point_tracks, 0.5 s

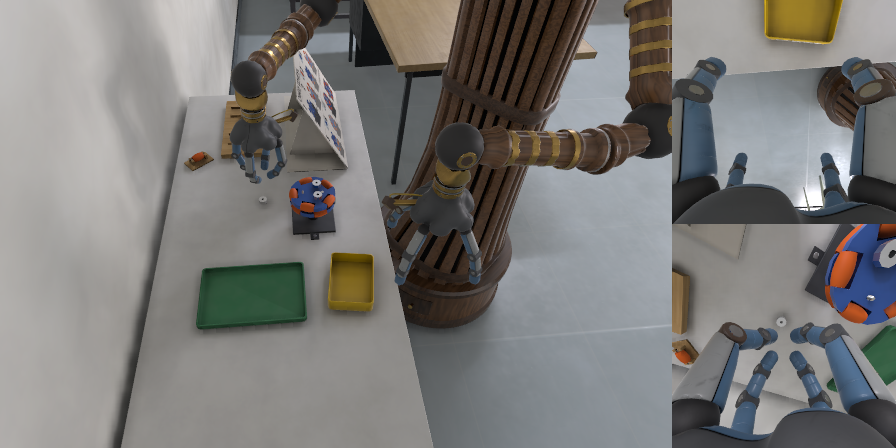R -207 -145 1281, -2 67 74, -23 72 -65, 33, tips 0 -26 178, 26 0 178, 0 26 179, -26 0 179. L 209 53 1019, -2 66 75, -72 -52 45, 195, tips 0 110 179, 110 0 179, 0 -110 179, -110 0 179. Base. Camera 991, 2 -66 -75
0: (255.5, 135.1, 1.192)
1: (263.1, 164.2, 1.298)
2: (256.6, 176.6, 1.264)
3: (0.000, -0.026, 0.178)
4: (0.026, 0.000, 0.178)
5: (0.000, 0.026, 0.179)
6: (-0.026, 0.000, 0.179)
10: (440.9, 209.5, 0.929)
11: (392.4, 221.3, 1.067)
12: (472.9, 275.3, 0.971)
13: (0.000, 0.110, 0.179)
14: (0.110, 0.000, 0.179)
15: (0.000, -0.110, 0.179)
16: (-0.110, 0.000, 0.179)
base: (0.000, 0.000, 0.000)

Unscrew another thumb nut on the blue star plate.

0: (275.4, 134.7, 1.156)
1: (288.3, 168.2, 1.253)
2: (269.3, 173.6, 1.238)
6: (-0.026, 0.001, 0.179)
10: (441.1, 209.8, 0.929)
11: (392.5, 221.6, 1.067)
12: (473.0, 275.6, 0.971)
